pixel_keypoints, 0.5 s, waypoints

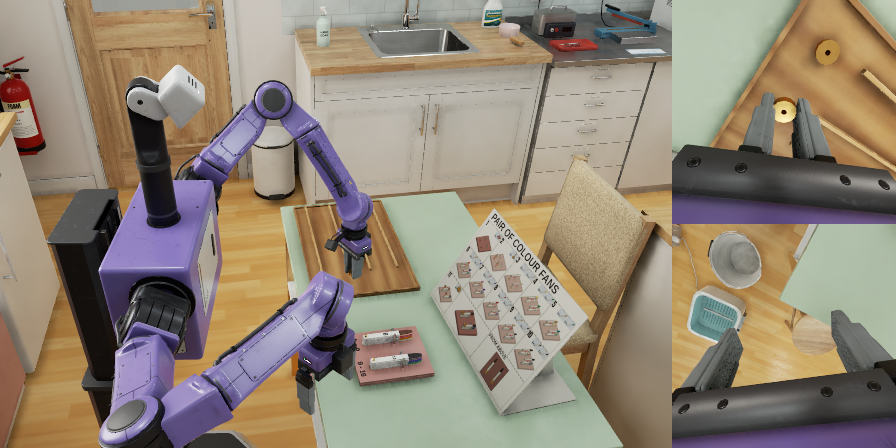R -16 294 1094, -1 83 56, 66 -42 63, 94. L 47 128 1674, -1 83 56, -58 -46 67, 22. Base. Camera 1910, 1 -83 -56

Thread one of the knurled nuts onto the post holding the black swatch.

R490672499 L525543426520596424527601434 B501500500
